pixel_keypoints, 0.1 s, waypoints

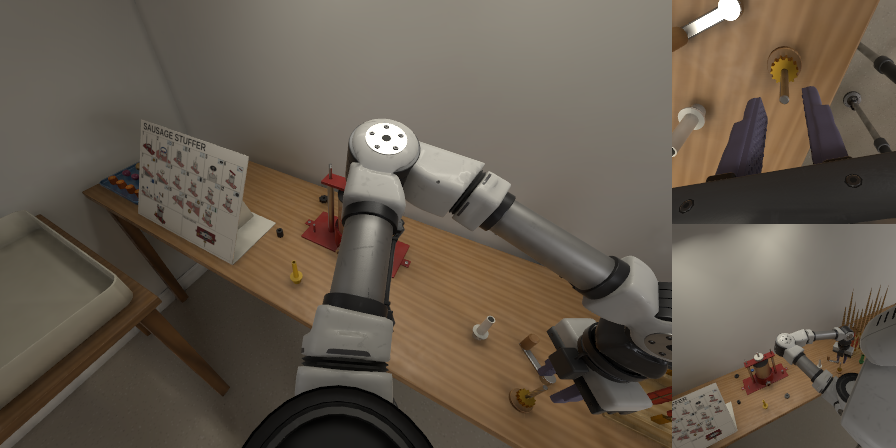R 358 262 449, 1 71 71, -1 71 -71, 28. Base. Camera 617, 0 -71 -70

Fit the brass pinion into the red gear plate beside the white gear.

R760700516704715512720764513 B500500500
